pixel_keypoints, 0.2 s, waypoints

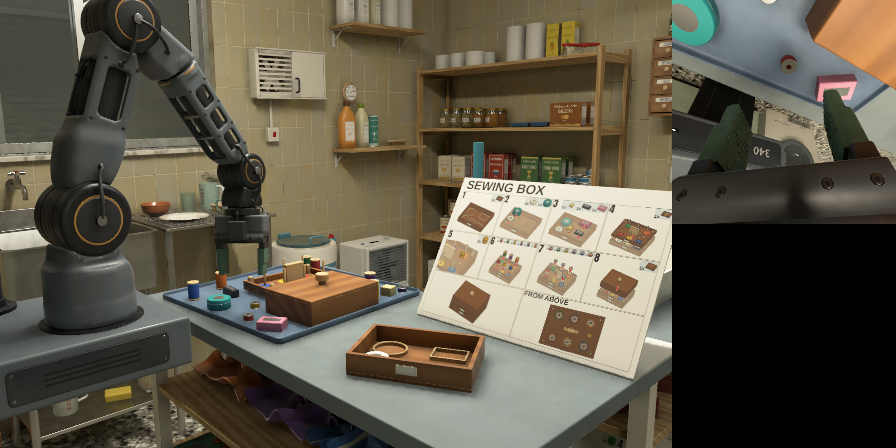R -182 86 1139, 1 100 3, 99 -1 -11, 66. Base. Camera 381, -2 -99 -17

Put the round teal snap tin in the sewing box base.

R390477535370566528412564539 B500500500
